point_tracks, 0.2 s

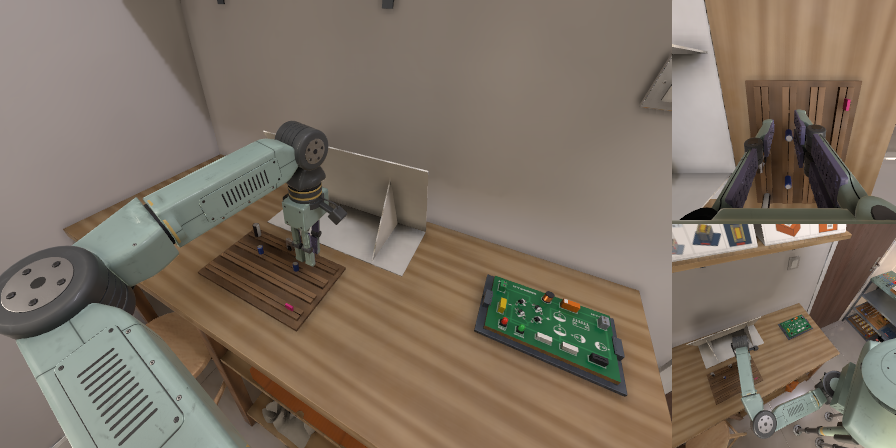R -57 59 649, 1 78 62, -52 53 -67, 25. Base. Camera 541, 0 -78 -62
0: (305.6, 205.4, 0.574)
1: (315.2, 244.0, 0.664)
2: (303.3, 256.2, 0.634)
base: (0.000, 0.000, 0.000)

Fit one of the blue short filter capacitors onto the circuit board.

0: (290.5, 209.0, 0.594)
1: (301.5, 245.9, 0.684)
2: (289.4, 257.8, 0.654)
